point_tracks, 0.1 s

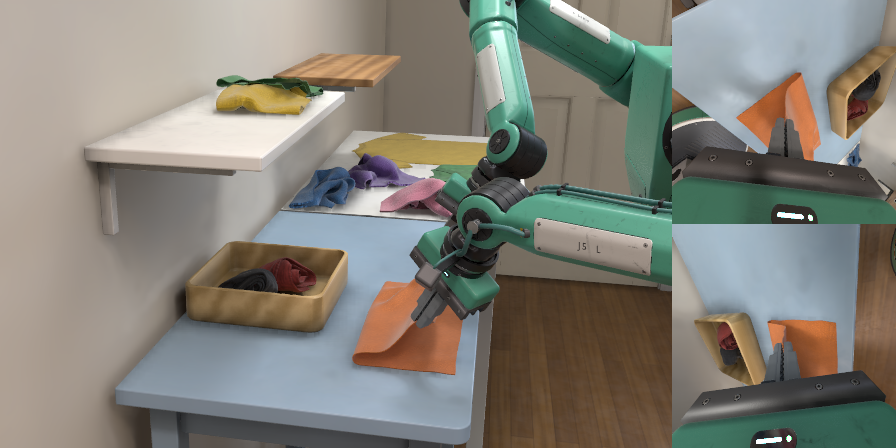R 165 45 1314, -55 76 35, 81 59 -1, 2. L 118 124 1086, -34 66 67, -54 -72 43, 2. Base. Camera 1328, 1 -95 -31
0: (480.7, 194.1, 1.272)
1: (430.2, 246.6, 1.314)
2: (441.1, 254.6, 1.314)
10: (461.5, 258.9, 1.005)
11: (417.4, 308.5, 1.091)
12: (427.0, 320.9, 1.082)
base: (0.000, 0.000, 0.000)

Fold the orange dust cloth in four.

0: (492.6, 208.9, 1.275)
1: (438.3, 257.7, 1.317)
2: (450.3, 267.5, 1.317)
10: (477.1, 277.9, 1.004)
11: (429.8, 322.1, 1.092)
12: (438.7, 334.9, 1.084)
